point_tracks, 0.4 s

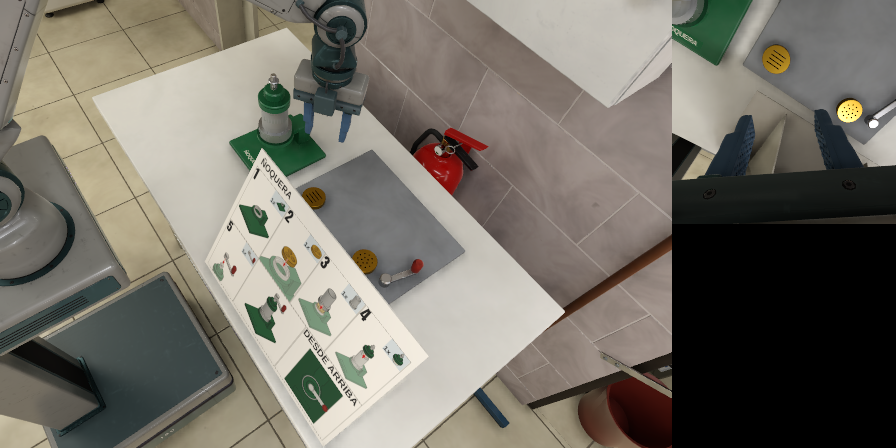R -18 -168 782, -10 52 85, 96 26 -5, 51. Base. Camera 841, 9 -51 -85
0: (331.3, 74.1, 0.681)
1: (305.9, 123.6, 0.784)
2: (344.4, 133.8, 0.781)
base: (0.000, 0.000, 0.000)

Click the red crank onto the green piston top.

0: (362.0, 132.3, 0.686)
1: (333.4, 177.3, 0.785)
2: (370.1, 180.9, 0.789)
